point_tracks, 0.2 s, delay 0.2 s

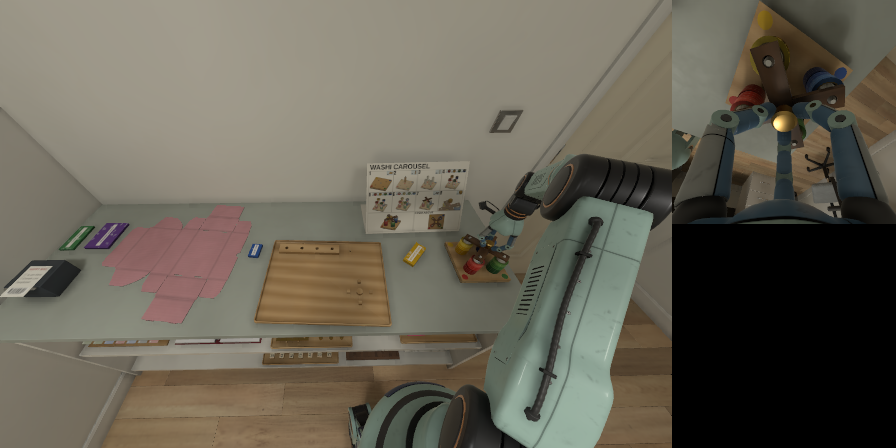R 549 70 802, 0 67 74, 100 -1 1, 23, tips 0 -19 147, 17 10 146, -17 10 146. Base. Head -8 48. Camera 766, 0 -67 -74
0: (507.5, 219.6, 0.713)
1: (482.3, 242.6, 0.801)
2: (494.4, 242.4, 0.802)
3: (0.000, -0.019, 0.147)
4: (0.017, 0.010, 0.146)
5: (-0.017, 0.010, 0.146)
base: (0.000, 0.000, 0.000)
head: (-0.132, 0.832)

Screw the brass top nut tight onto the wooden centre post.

0: (507.6, 219.8, 0.712)
1: (484.5, 240.4, 0.808)
2: (492.6, 245.1, 0.794)
3: (0.000, -0.003, 0.139)
4: (-0.001, 0.000, 0.136)
5: (0.000, -0.002, 0.136)
